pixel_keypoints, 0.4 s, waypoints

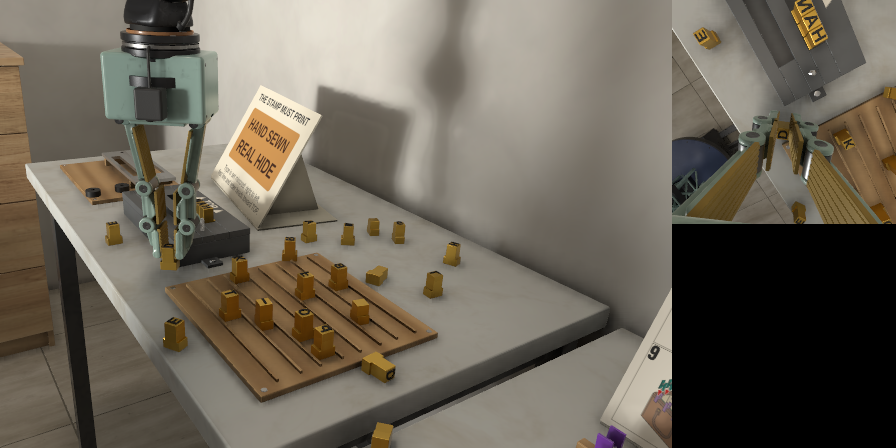R -219 19 800, -5 93 36, 100 6 -1, 15. Camera 369, 6 -93 -36

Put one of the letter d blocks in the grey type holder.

R335305518330438515346438519
